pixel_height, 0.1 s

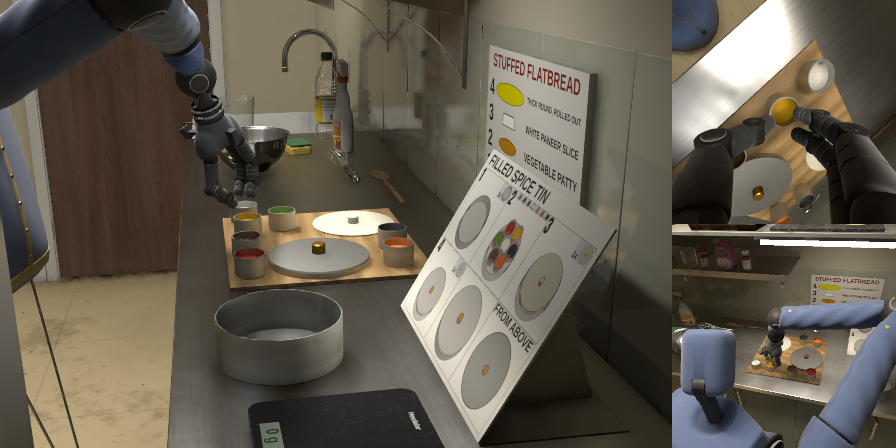R -207 454 1632, 21 93 29, 51 -36 78, 21, tips 0 -23 176, 15 21 178, -15 21 178. Base. Camera 560, 0 30 95, 100 1 0

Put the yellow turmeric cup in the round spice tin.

R236199091502502501501t500500501i500500500m500500500 B500500500
